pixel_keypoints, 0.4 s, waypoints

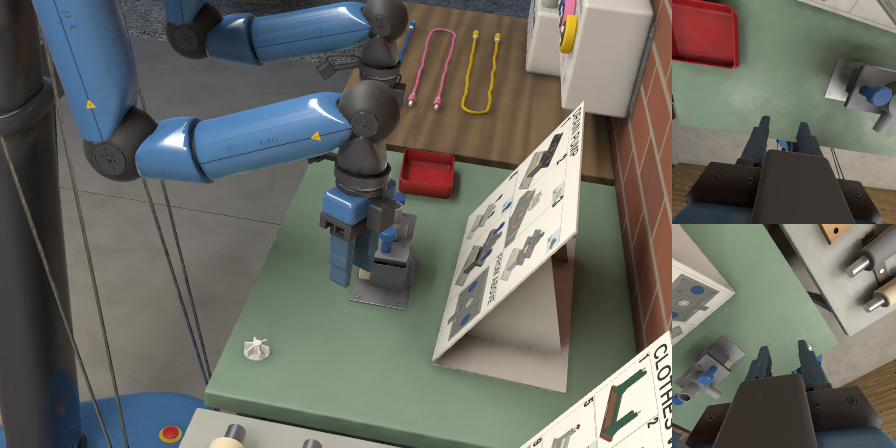R 21 57 1216, -8 85 52, -62 37 -69, 40. L 60 -135 1582, -7 84 53, -19 51 -84, 40. Base. Camera 1717, 8 -84 -53

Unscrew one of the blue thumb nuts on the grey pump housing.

R555379602566484590529493607 L534283509524391509530368509 B500500500
